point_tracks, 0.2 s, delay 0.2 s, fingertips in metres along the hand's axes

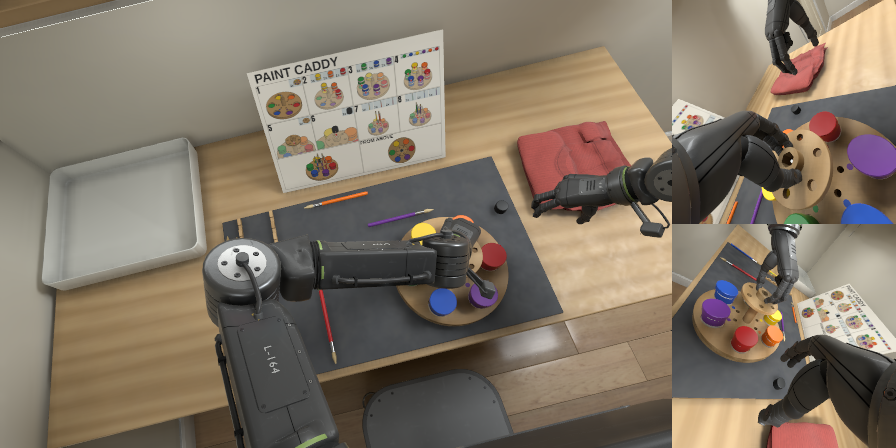R 430 -17 776, 9 40 91, -95 -24 19, 66, tips 12 0 105, 20 79 105, 5 79 105, -8 34 55, -18 33 50. L 240 52 782, 10 39 91, -53 80 -28, 25, tips 12 -17 105, 19 -55 105, 4 -54 106, -8 -35 47, -18 -35 43. Base. Camera 894, -9 -39 -91
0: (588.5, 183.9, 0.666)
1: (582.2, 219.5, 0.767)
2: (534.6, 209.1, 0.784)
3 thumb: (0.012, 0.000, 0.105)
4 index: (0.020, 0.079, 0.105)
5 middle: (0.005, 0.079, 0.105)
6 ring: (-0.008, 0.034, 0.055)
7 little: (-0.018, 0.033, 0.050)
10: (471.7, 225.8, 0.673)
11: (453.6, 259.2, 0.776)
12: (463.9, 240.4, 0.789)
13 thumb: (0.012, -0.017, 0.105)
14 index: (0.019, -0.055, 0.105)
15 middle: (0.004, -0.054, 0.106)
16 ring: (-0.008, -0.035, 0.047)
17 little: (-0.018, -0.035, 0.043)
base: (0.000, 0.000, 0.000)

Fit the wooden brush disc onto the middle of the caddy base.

0: (588.4, 183.9, 0.666)
1: (582.1, 219.5, 0.768)
2: (534.6, 209.1, 0.784)
5 middle: (0.005, 0.078, 0.105)
10: (470.9, 227.4, 0.679)
11: (454.7, 257.2, 0.784)
12: (461.6, 244.6, 0.793)
13 thumb: (0.013, -0.041, 0.098)
14 index: (0.018, -0.042, 0.101)
15 middle: (0.004, -0.042, 0.100)
